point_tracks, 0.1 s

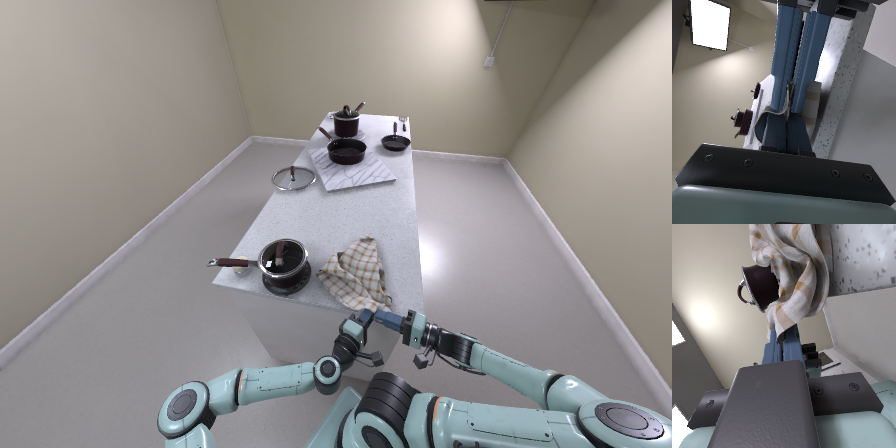R 132 274 664, -87 -19 46, 9 85 52, 6. L 112 263 690, 59 -45 67, 7 85 52, 6. Camera 1623, 0 -72 -69
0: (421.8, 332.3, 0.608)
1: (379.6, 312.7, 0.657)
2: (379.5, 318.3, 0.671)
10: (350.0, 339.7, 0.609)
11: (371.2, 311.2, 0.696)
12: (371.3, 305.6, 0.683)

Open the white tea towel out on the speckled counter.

0: (421.9, 332.3, 0.608)
1: (379.6, 312.7, 0.657)
2: (379.5, 318.2, 0.671)
10: (350.0, 339.3, 0.610)
11: (371.1, 312.3, 0.701)
12: (371.3, 303.8, 0.680)
